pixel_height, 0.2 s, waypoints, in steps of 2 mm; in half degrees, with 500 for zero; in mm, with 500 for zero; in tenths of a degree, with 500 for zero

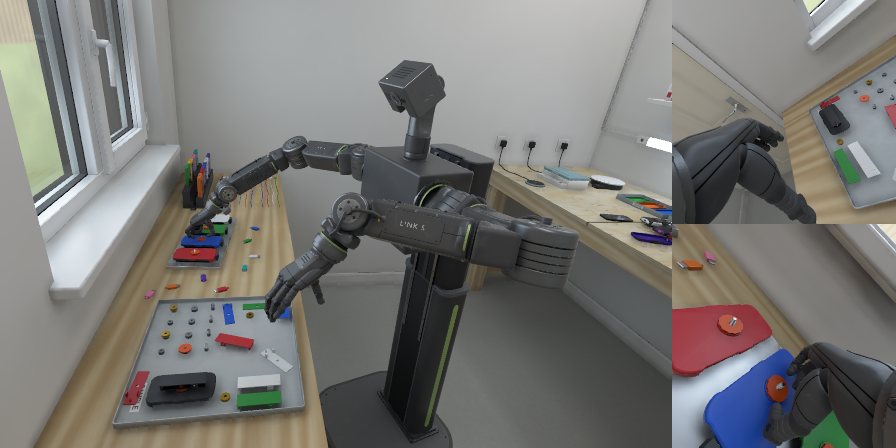R -439 687 1290, 0 100 0, -94 0 -35, 25, tips 13 13 91, 13 65 91, 5 37 62, -8 34 55, -18 33 49. L -38 442 597, 0 100 0, 91 0 42, 81, tips 13 10 103, 18 -89 104, 3 -90 105, -11 -90 102, -24 -88 86. Base. Camera 1525, 3 42 91, 100 -8 0

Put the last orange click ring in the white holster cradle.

R200237420t500500500i500500500m500500500r500500499l501500501 L295304541 B500500500
